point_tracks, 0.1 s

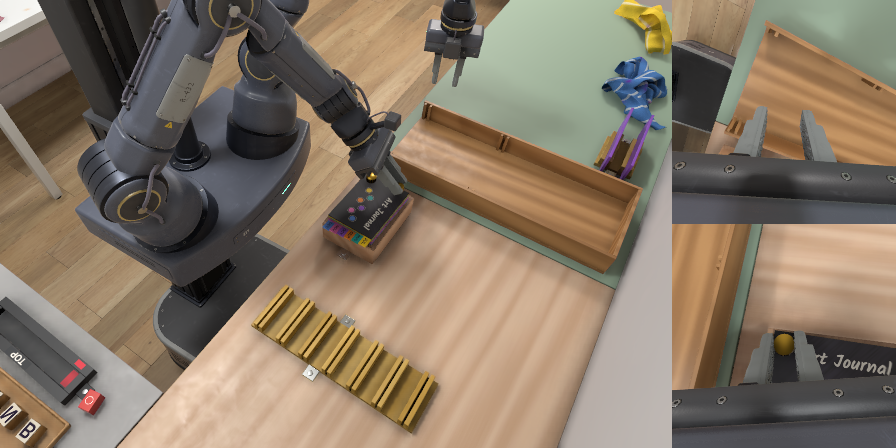R 127 -83 996, 59 65 48, -37 74 -56, 20. L 240 -320 1062, 0 60 80, 97 18 -14, 33. Base. Camera 849, 0 -60 -80
0: (364.4, 139.8, 0.939)
1: (399.8, 176.1, 1.007)
2: (393.9, 189.6, 0.985)
10: (455.3, 26.7, 0.966)
11: (456.6, 79.1, 1.058)
12: (432.2, 75.6, 1.066)
base: (0.000, 0.000, 0.000)

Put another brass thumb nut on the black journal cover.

0: (363.9, 141.5, 0.943)
1: (397.7, 180.9, 1.005)
2: (394.8, 187.6, 0.994)
10: (455.3, 26.8, 0.966)
11: (456.6, 79.2, 1.058)
12: (432.2, 75.8, 1.066)
